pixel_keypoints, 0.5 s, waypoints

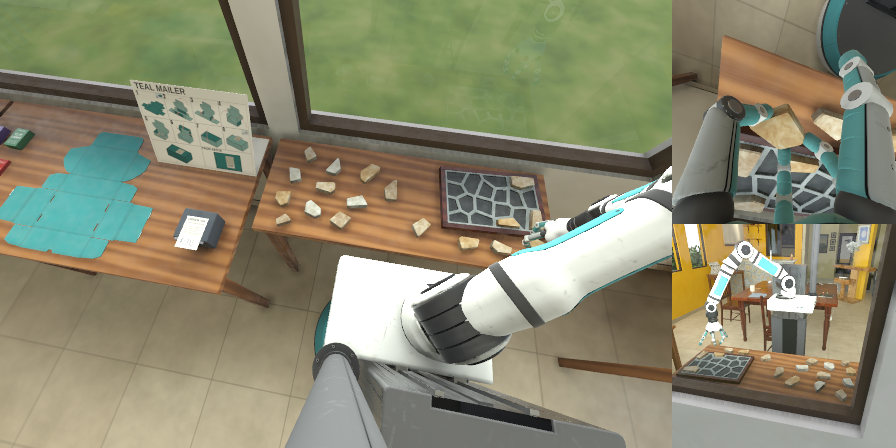R 669 72 860, 0 39 92, -71 -65 28, 49, tips 0 -35 146, 93 -30 143, 19 27 146, -17 24 146, -97 -32 142. Base. Camera 895, 0 -39 -92

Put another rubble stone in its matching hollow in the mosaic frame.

R717482532691517527689495528t500517493i496501501m492488494r508488493l504501502 B500500500
